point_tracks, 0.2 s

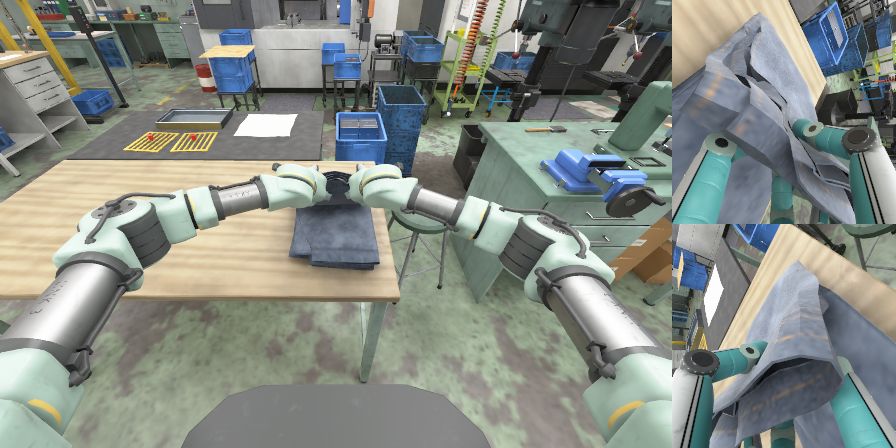R 62 -105 769, -13 -13 98, 5 99 14, 5, tips 0 -22 145, 5 -1 145, -5 1 145. L -54 -106 769, 13 -13 98, 4 -99 -14, 7, tips 0 18 145, 4 -7 141, -6 -6 142. Base. Head 0 43. Camera 642, 0 -73 -69
0: (367.2, 186.4, 0.651)
1: (356.5, 182.1, 0.767)
2: (356.8, 190.9, 0.771)
3: (0.000, -0.022, 0.145)
4: (0.005, -0.001, 0.145)
5: (-0.005, 0.001, 0.145)
10: (306.4, 186.2, 0.651)
11: (316.4, 181.5, 0.767)
12: (316.1, 190.9, 0.771)
13: (0.000, 0.018, 0.145)
14: (0.004, -0.007, 0.141)
15: (-0.006, -0.006, 0.142)
base: (0.000, 0.000, 0.000)
head: (-0.001, 0.749)

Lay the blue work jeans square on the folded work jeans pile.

0: (367.9, 195.1, 0.652)
1: (357.1, 185.1, 0.766)
2: (357.5, 199.7, 0.773)
3: (0.000, -0.001, 0.134)
4: (-0.025, -0.014, 0.120)
5: (0.024, -0.014, 0.120)
10: (307.0, 195.0, 0.651)
11: (317.0, 187.2, 0.766)
12: (316.7, 197.4, 0.771)
13: (0.000, -0.006, 0.132)
14: (-0.013, 0.008, 0.126)
15: (0.014, 0.008, 0.126)
